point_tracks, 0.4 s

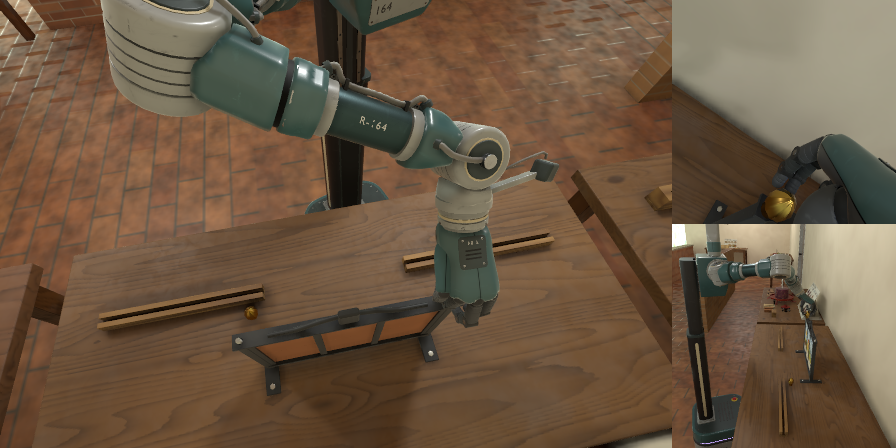R 184 104 510, 3 50 87, 14 86 -50, 32, tips 15 23 124, 24 70 125, 6 70 125, -10 40 62, -22 39 56. Base. Camera 775, -3 -50 -87
0: (486.1, 259.7, 0.406)
1: (452.0, 275.9, 0.523)
2: (462.9, 308.8, 0.497)
3: (0.015, 0.023, 0.124)
4: (0.024, 0.070, 0.125)
5: (0.006, 0.070, 0.125)
6: (-0.010, 0.040, 0.062)
7: (-0.022, 0.039, 0.056)
base: (0.000, 0.000, 0.000)

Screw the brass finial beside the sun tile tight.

0: (485.0, 259.3, 0.406)
1: (441.8, 281.0, 0.519)
2: (472.3, 302.3, 0.502)
6: (-0.010, 0.040, 0.066)
7: (-0.022, 0.039, 0.059)
